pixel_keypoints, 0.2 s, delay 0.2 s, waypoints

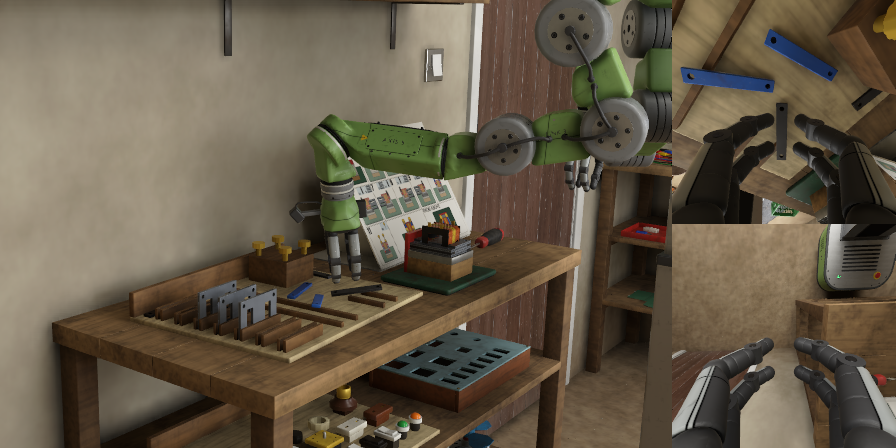R 592 -96 2268, -2 97 22, -60 17 -78, 22, tips 19 -19 147, 18 19 146, -18 19 147, -18 -19 146. L 16 87 1762, 8 93 37, -11 -36 93, 22, tips 18 19 147, 18 -19 147, -18 -19 147, -18 19 146. Base. Camera 536, 2 -97 -22

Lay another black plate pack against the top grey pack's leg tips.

R748365500747437501739440499i500500500m500500499r500499500 L502485502506569500509581503t500496499i500504499m500504499r500496499 B500501500
